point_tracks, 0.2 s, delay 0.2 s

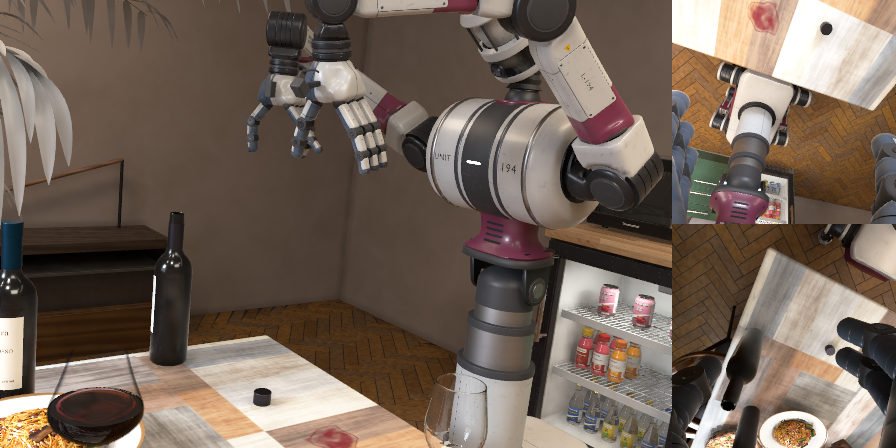R -120 -156 1439, -10 98 18, 91 16 -38, 84, tips 0 -56 145, 23 46 147, 0 46 147, -23 103 129. L -3 -109 1103, 2 94 34, -79 -19 58, 126, tips 0 76 145, 23 -74 147, 0 -74 147, -23 -74 147. Camera 540, 10 -98 -17
0: (281.1, 87.1, 1.416)
1: (254.0, 143.5, 1.458)
2: (298.9, 149.8, 1.419)
3: (0.000, -0.056, 0.145)
4: (0.023, 0.046, 0.147)
5: (0.000, 0.046, 0.147)
6: (-0.023, 0.103, 0.129)
10: (331.2, 75.9, 1.063)
11: (297.8, 147.6, 1.146)
12: (371.5, 159.8, 1.061)
13: (0.000, 0.076, 0.145)
14: (0.023, -0.074, 0.147)
15: (0.000, -0.074, 0.147)
16: (-0.023, -0.074, 0.147)

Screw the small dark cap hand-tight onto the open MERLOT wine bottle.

0: (282.1, 115.3, 1.344)
1: (252.9, 174.9, 1.368)
2: (300.1, 180.3, 1.362)
3: (0.000, -0.053, 0.145)
4: (0.023, 0.041, 0.147)
5: (0.000, 0.041, 0.147)
6: (-0.023, 0.102, 0.129)
10: (335.9, 74.8, 1.023)
11: (299.6, 145.8, 1.111)
12: (384.5, 157.7, 1.047)
